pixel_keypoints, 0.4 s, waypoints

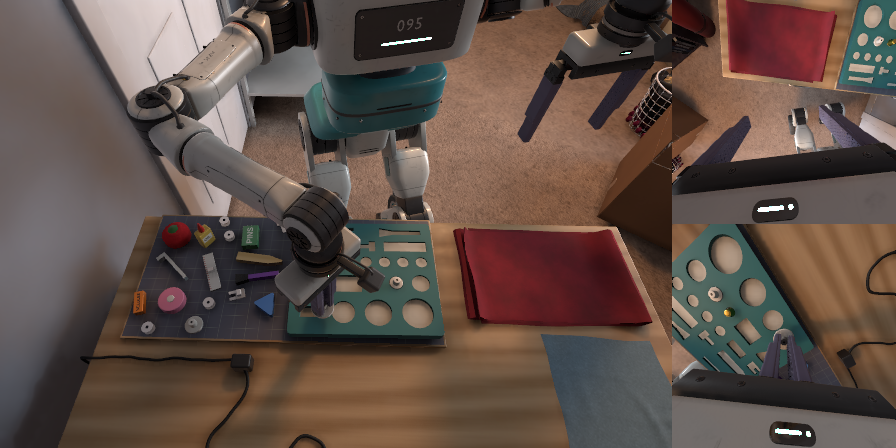R -24 139 663, 0 56 83, -69 60 -41, 12. L 394 -170 660, 0 56 83, -97 19 -13, 128. Camera 702, 0 -56 -83

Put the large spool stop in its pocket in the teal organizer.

R507577531512614525501629528 L763260500685363500761343500
